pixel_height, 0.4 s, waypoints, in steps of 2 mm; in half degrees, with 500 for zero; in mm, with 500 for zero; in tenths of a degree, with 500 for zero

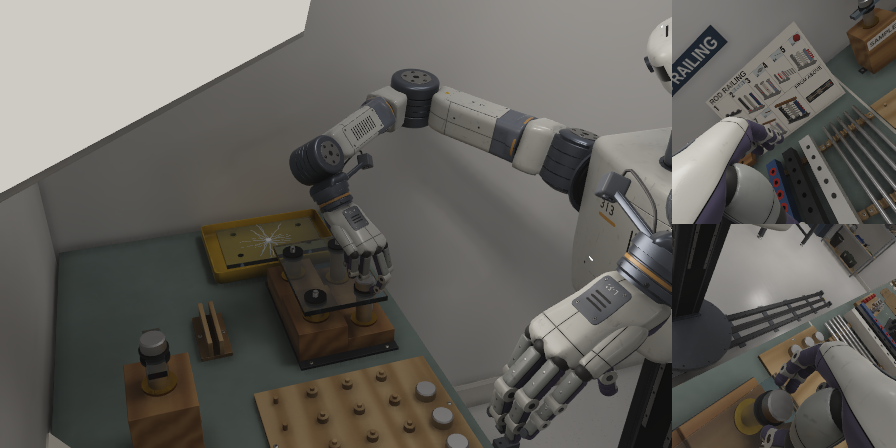R 53 673 973, 0 100 0, 70 0 -71, 43, tips 15 18 124, 24 76 126, 6 75 125, -10 40 66, -21 39 60. L 209 460 470, 0 100 0, 96 0 30, 96, tips 15 12 123, 21 -106 124, 4 -106 125, -13 -107 122, -28 -104 102. Base. Camera 1596, 0 50 87, 100 0 0

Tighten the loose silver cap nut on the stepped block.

R364278462501389501501t500500500i500500500m500501500r500500500l500500500 L555397568500500500500 B500500500
